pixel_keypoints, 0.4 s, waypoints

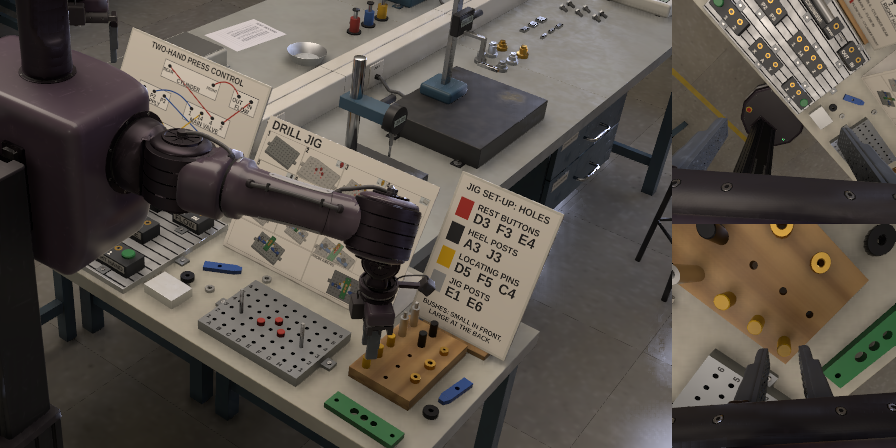R 62 223 1806, -9 82 57, 14 57 -81, 28. L -477 -316 1840, -8 82 57, 99 -1 16, 110. Base. Camera 1274, 8 -82 -57

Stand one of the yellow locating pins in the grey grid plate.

R537621508528682508532709508 L241156500281247500210246500 B500500500
